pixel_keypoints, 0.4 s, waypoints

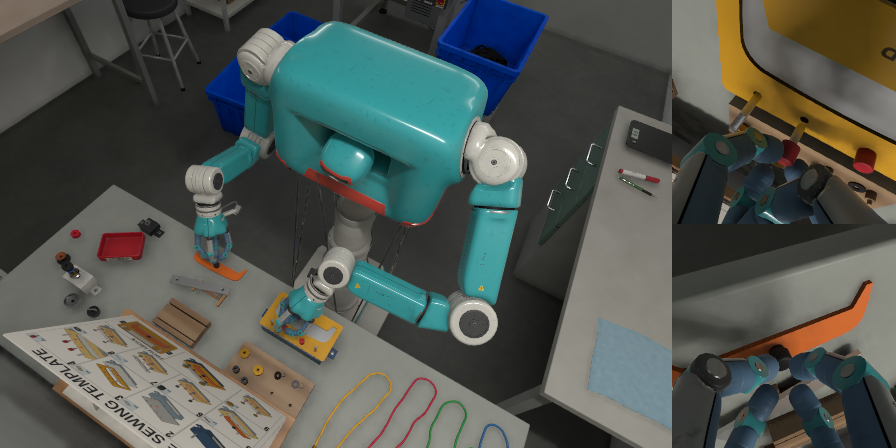R -317 85 1074, -2 89 45, 12 45 -89, 14, tips 0 -14 123, 14 0 123, 0 14 123, -14 0 123. L -117 239 954, -56 69 45, 61 -3 79, 0, tips 0 -23 86, 10 0 120, 0 -18 123, -10 0 120. Base. Camera 1855, 8 -55 -83

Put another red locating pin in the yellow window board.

R374485500380541503378553497t500501500i500500500m500499500r500500500 L477603508452650502446652501t500500499i483500489m500500500r516500489 B500500500
